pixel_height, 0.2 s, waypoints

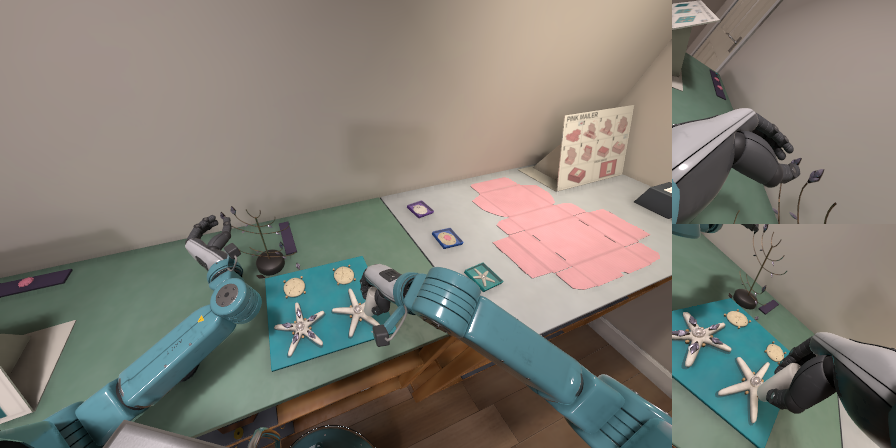R 80 467 238, -8 100 1, -33 -4 94, 21, tips 16 28 124, 22 64 126, 4 63 125. L -283 373 393, 1 0 100, 100 0 -1, 18, tips 15 -30 124, 21 -63 126, 4 -63 126. Base. Head 10 44. Camera 571, 0 70 72, 100 0 0

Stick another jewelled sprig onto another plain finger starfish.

R371300104500500499486t501509498i499494498m499498499 L220217198500501500501t500500500 B500500500 E502500
